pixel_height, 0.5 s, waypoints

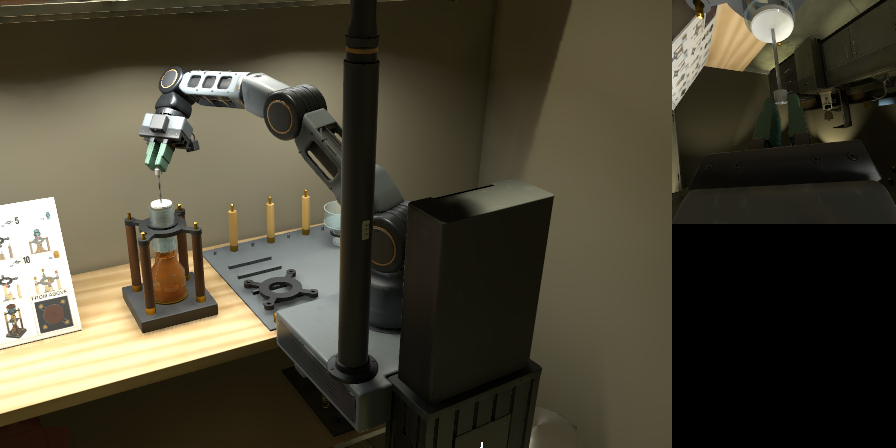R -376 522 1460, -19 71 -68, 96 0 -27, 13. Base. Camera 880, 1 41 91, 100 -2 0

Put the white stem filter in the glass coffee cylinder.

R156168345500500500497 B500500500
